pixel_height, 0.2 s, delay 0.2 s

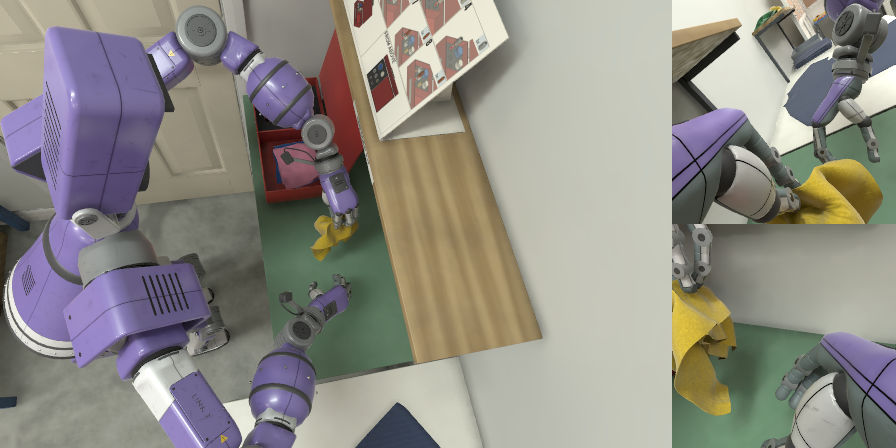R 81 1013 227, -12 80 58, 96 -5 26, 39, tips 15 20 125, 21 74 126, 4 74 125, -13 75 121. L 101 902 351, 13 96 -24, -45 28 85, 0, tips 16 -40 125, 22 -53 126, 1 -51 125, -13 -47 122. Base. Camera 1113, 10 93 36, 99 -11 0

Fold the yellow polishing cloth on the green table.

R322273098504517489501t500500500i500500500m500500500r500500500 L337221212t505459476i496527487m504512493r500499500 B500500500
